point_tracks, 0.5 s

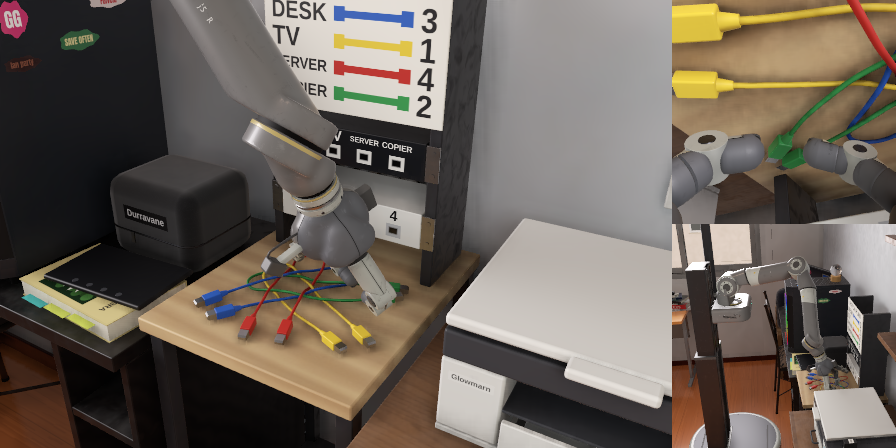R 36 92 875, 31 69 66, -53 -45 72, 26, tips 0 -26 158, 30 125 157, 0 24 160, -30 125 157. Camera 495, 0 -90 -44
0: (333.8, 230.7, 0.797)
1: (370.2, 298.7, 0.859)
2: (351.5, 281.0, 0.892)
3: (0.000, -0.026, 0.158)
4: (0.030, 0.125, 0.157)
5: (0.000, 0.024, 0.160)
6: (-0.030, 0.125, 0.157)

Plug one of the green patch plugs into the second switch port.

0: (345.3, 236.3, 0.818)
1: (381.0, 301.7, 0.880)
2: (362.9, 285.2, 0.912)
3: (0.000, -0.025, 0.158)
4: (0.030, 0.124, 0.157)
5: (0.000, 0.023, 0.160)
